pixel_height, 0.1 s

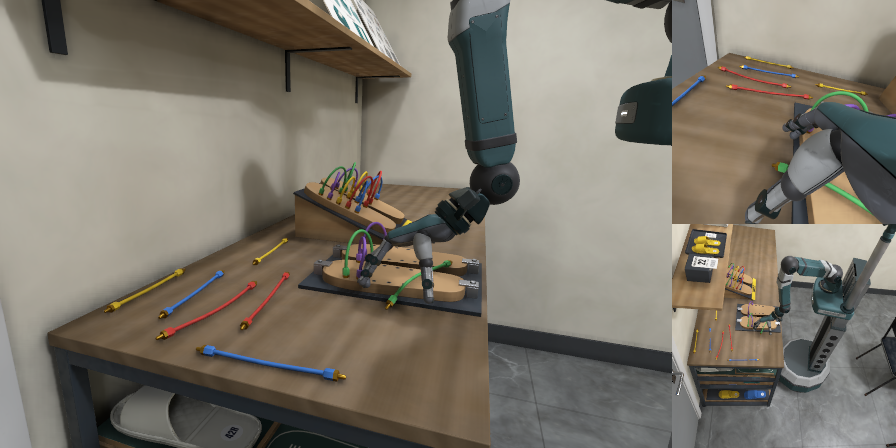R 102 265 621, -27 88 -39, -82 0 57, 96, tips 16 -12 123, 24 106 124, 6 105 125. Base. Camera 307, 0 25 97, 100 -1 0

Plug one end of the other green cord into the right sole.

R395286043500500501500t500507500i500495501m500495500 B500500500
